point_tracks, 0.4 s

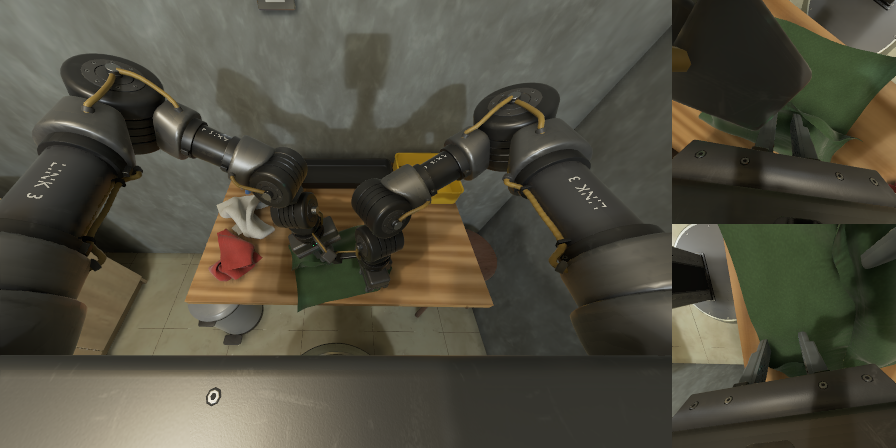R 82 149 614, 0 58 82, -24 -79 56, 40. L -25 82 616, 26 52 81, -90 44 1, 20. Base. Head 0 55. Camera 601, 0 -57 -82
0: (371.6, 258.5, 0.515)
1: (369.1, 289.2, 0.597)
2: (362.1, 268.4, 0.630)
10: (310.2, 231.4, 0.519)
11: (319.2, 256.7, 0.616)
12: (332.5, 250.3, 0.616)
base: (0.000, 0.000, 0.000)
head: (0.001, 0.961)

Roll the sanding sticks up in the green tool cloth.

0: (371.5, 258.8, 0.517)
1: (369.0, 289.5, 0.599)
2: (362.1, 268.7, 0.632)
10: (307.2, 248.1, 0.519)
11: (326.6, 262.6, 0.620)
12: (332.7, 258.9, 0.617)
